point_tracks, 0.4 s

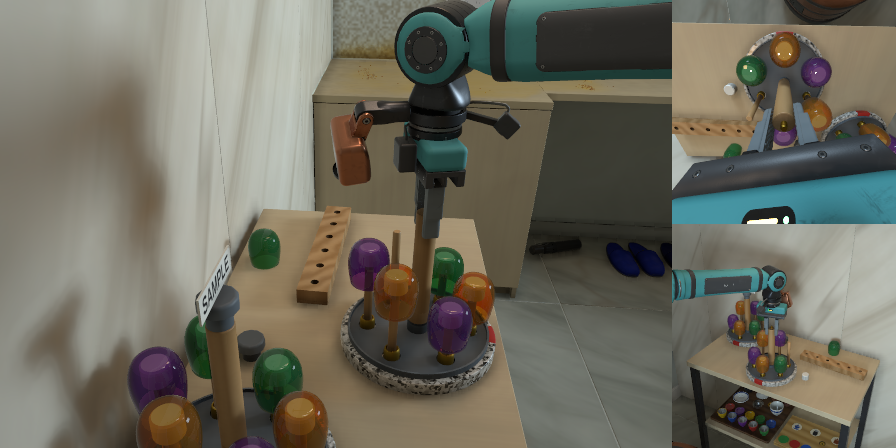R 117 -3 722, 0 88 47, 14 47 -87, 27. Camera 1316, 0 -88 -47
0: (433.2, 132.1, 0.666)
1: (420.7, 212.7, 0.743)
2: (430.9, 229.6, 0.702)

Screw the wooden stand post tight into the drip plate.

0: (433.6, 131.7, 0.665)
1: (435.8, 215.8, 0.734)
2: (414.5, 225.5, 0.710)
